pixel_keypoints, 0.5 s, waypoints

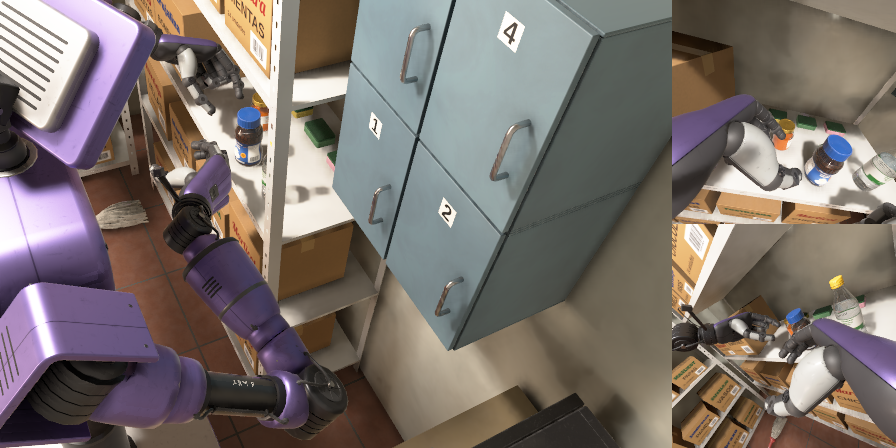R -416 -168 1712, -65 -32 69, 75 -44 50, 101, tips 26 18 218, 42 145 219, 11 146 219, -17 70 116, -37 68 104. L -325 -362 1876, 47 86 22, -65 50 -57, 53, tips 26 -27 218, 26 -136 219, 11 -76 130, -17 -70 116, -37 -68 104. Camera 1320, 11 -66 -74

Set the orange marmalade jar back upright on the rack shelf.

R366422500324416501360391499t500500500i500500500m500500500r500500500l500500500 L361246489373310491390297488t500500500i500500500m500500500r500500499l500500500
